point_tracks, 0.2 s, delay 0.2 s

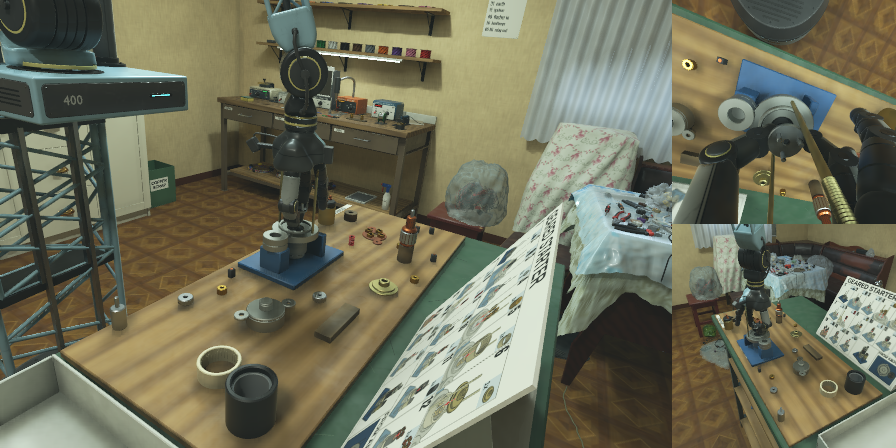R -80 -16 829, -8 90 43, 23 -40 89, 9, tips 0 -18 174, 30 95 176, 0 14 176, -30 95 176. Base. Camera 426, 10 -92 -38
0: (298.1, 157.8, 0.777)
1: (293.3, 217.9, 0.816)
2: (297.7, 212.4, 0.841)
3: (0.000, -0.018, 0.174)
4: (0.030, 0.095, 0.176)
5: (0.000, 0.014, 0.176)
6: (-0.030, 0.095, 0.176)
base: (0.000, 0.000, 0.000)

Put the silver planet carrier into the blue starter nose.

0: (297.8, 158.0, 0.777)
1: (292.9, 218.1, 0.816)
2: (297.3, 212.7, 0.841)
3: (0.000, -0.019, 0.174)
4: (0.030, 0.095, 0.177)
6: (-0.030, 0.095, 0.177)
